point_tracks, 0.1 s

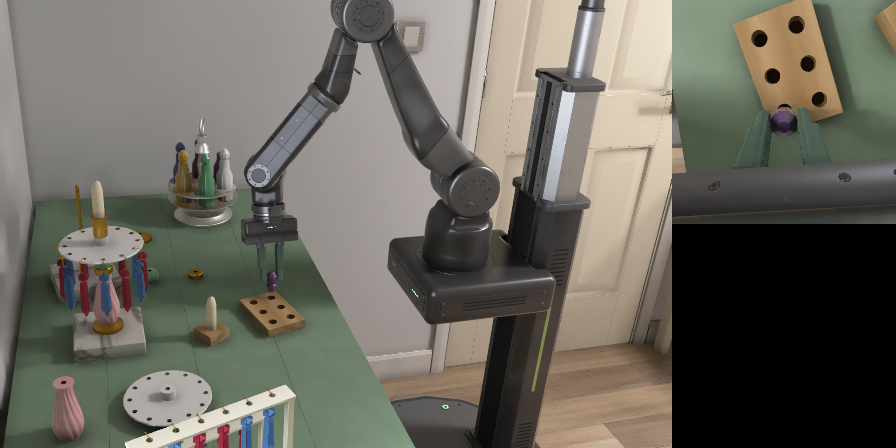R -136 107 1611, 3 98 19, -95 9 -31, 23. Base. Camera 867, 6 -90 -43
0: (267.8, 217.6, 1.587)
1: (280.2, 272.5, 1.617)
2: (260.5, 274.7, 1.604)
base: (0.000, 0.000, 0.000)

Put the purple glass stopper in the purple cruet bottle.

0: (266.6, 197.7, 1.582)
1: (273.8, 253.7, 1.608)
2: (264.5, 254.7, 1.602)
